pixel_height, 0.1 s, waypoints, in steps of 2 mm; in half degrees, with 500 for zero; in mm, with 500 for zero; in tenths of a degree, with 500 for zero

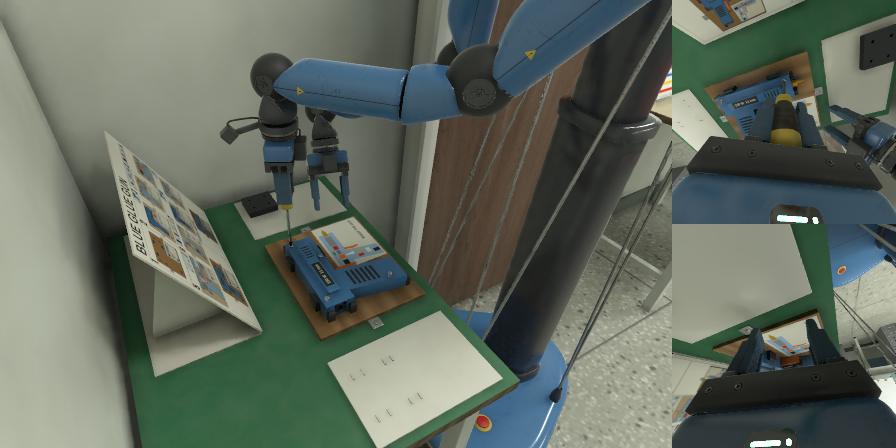R -17 605 842, 10 87 -49, 98 0 19, 60. L -102 468 689, 0 100 0, 1 0 100, 30. Base. Camera 1432, -1 62 78, 100 1 0

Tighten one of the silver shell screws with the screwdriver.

R330202413501501500500 L285192481500500500470 B501500500
